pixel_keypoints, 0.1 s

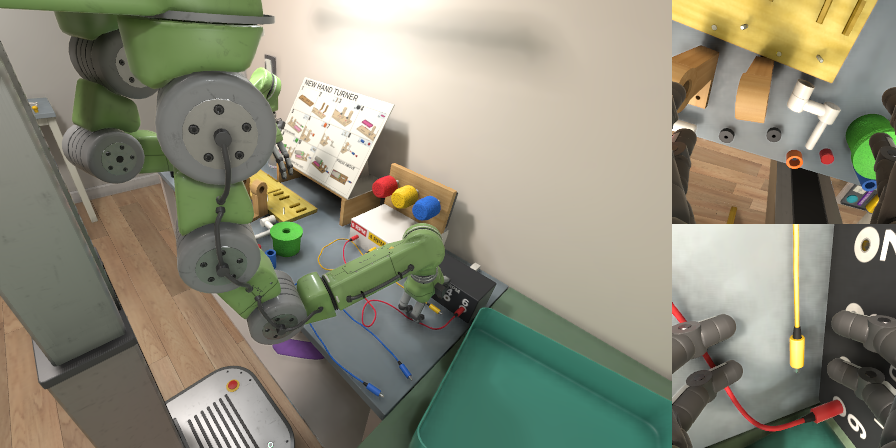R 229 201 814, 23 62 75, 71 -63 31, 61, tips 18 -38 139, 18 39 140, -18 39 139, -18 -38 140. L -222 -187 1042, -7 83 56, 88 32 -35, 126, tips 18 74 147, 18 -74 147, -18 -74 147, -18 74 147. Base. Camera 635, 7 -82 -56

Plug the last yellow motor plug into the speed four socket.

R587580503576634497597598503t500496504i500503504m500503504r500497504 L431361500 B500500500
